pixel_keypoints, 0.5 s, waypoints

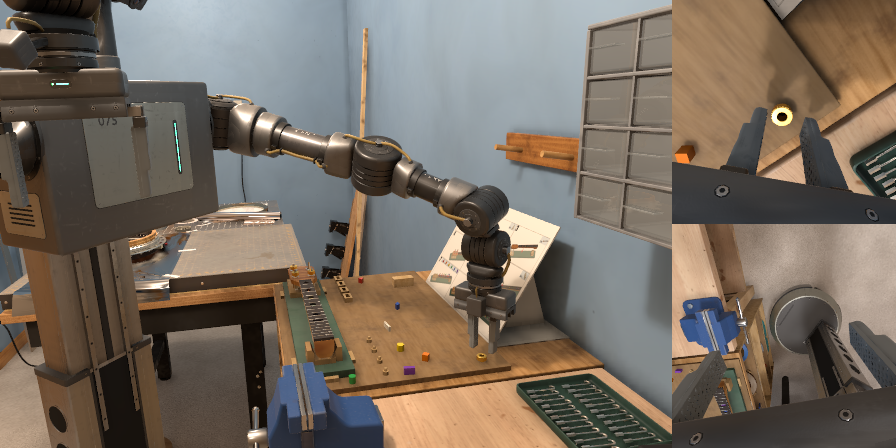R -266 -36 517, 4 97 24, -96 10 -26, 110. L 302 246 1004, 5 97 23, 73 13 -67, 31. Base. Camera 1417, -4 -97 -23

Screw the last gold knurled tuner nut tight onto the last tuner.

R229271500 L644611504655697504633686504 B500500500
